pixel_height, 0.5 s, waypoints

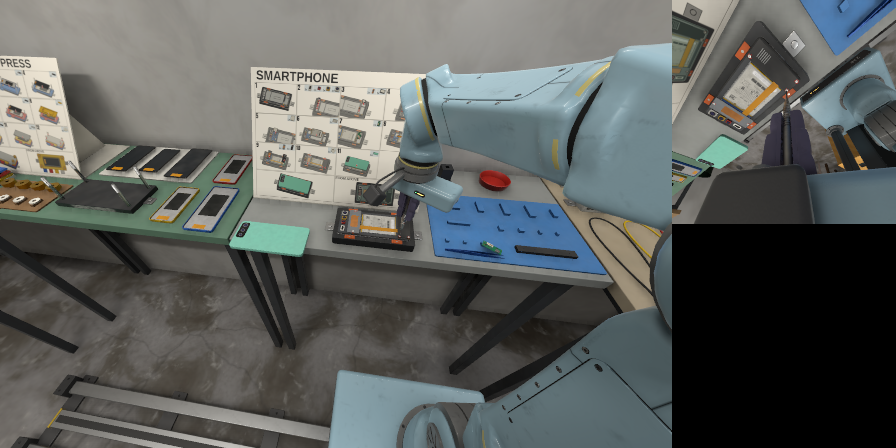R 131 328 352, 0 100 1, 76 0 -65, 7. Base. Head 8 46. Camera 427, 0 72 70, 100 0 0

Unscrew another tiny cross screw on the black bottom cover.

R403214093499388499493 B500499500
